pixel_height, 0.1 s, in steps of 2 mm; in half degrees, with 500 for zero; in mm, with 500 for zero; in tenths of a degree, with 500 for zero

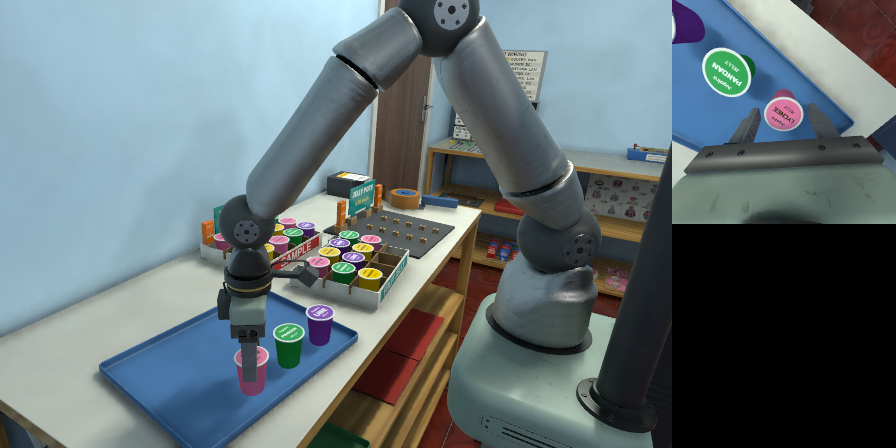R -114 436 558, 0 100 0, 13 0 -99, 69. Base. Camera 1262, 1 35 94, 100 -4 0

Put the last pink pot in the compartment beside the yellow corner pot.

R251355413500500500471 B500500500
